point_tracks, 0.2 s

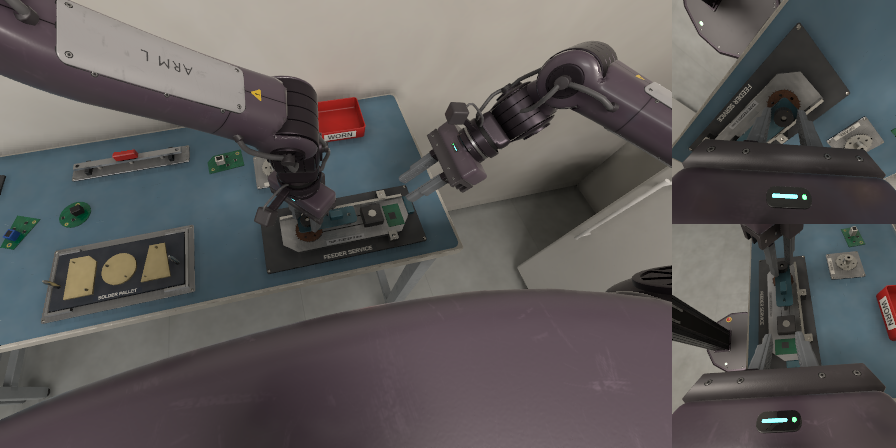R 139 -70 591, -67 47 58, -22 -87 45, 32. L -58 -10 620, 0 46 89, -80 -53 27, 37. Base. Head -14 62. Camera 613, 0 -46 -89
0: (467.8, 146.5, 0.522)
1: (414.0, 196.9, 0.579)
2: (404.9, 174.3, 0.603)
10: (299.8, 183.2, 0.513)
11: (294.5, 210.5, 0.627)
12: (317.0, 225.6, 0.612)
base: (0.000, 0.000, 0.000)
head: (-0.238, 1.089)

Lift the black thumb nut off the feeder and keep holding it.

0: (468.2, 146.3, 0.521)
1: (414.2, 196.8, 0.579)
2: (405.1, 174.2, 0.602)
10: (300.2, 183.1, 0.511)
11: (300.0, 206.8, 0.630)
12: (312.2, 229.5, 0.607)
